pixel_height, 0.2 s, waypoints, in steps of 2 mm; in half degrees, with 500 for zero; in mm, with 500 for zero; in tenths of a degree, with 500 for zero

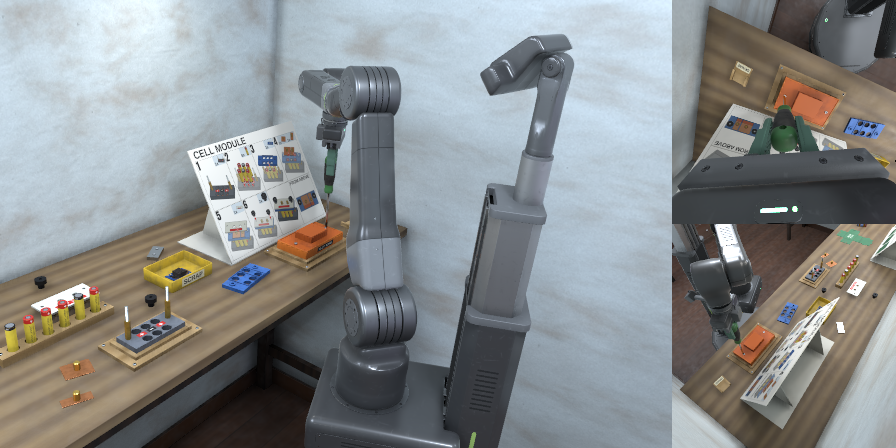R 34 553 1570, 0 100 0, -13 0 -99, 31. Base. Camera 1587, 3 41 91, 100 -8 0

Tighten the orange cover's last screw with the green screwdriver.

R330167517500500500490
